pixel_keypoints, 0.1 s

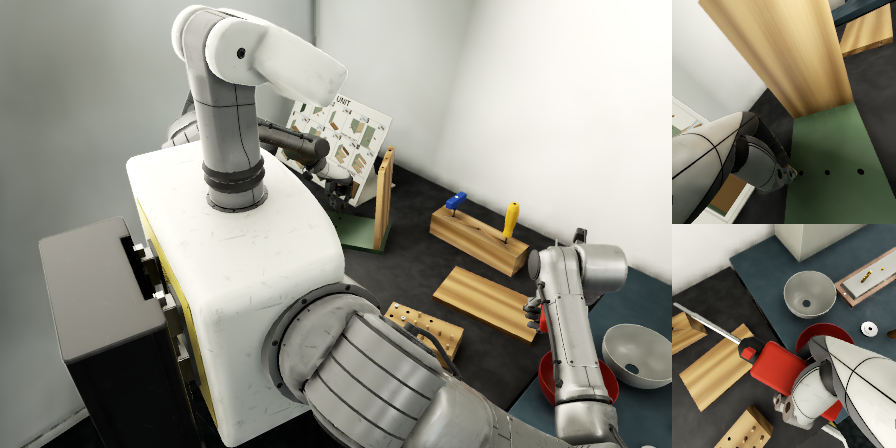R 398 178 1062, -56 27 78, 74 58 33, 0, tips 17 39 130, 23 56 131, 5 48 130, -11 56 129. L 10 -57 1583, 0 79 61, -98 13 -17, 0, tips 17 -41 134, 18 -62 135, 7 -47 74, -11 -45 66. Base. Camera 1736, 0 -79 -61

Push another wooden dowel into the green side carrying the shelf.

R749615499691625500697633500t493521494i499487495m500499500r500498499 L502421502499471503505470503t500496499i500503499m500500500r500500501 B500500500
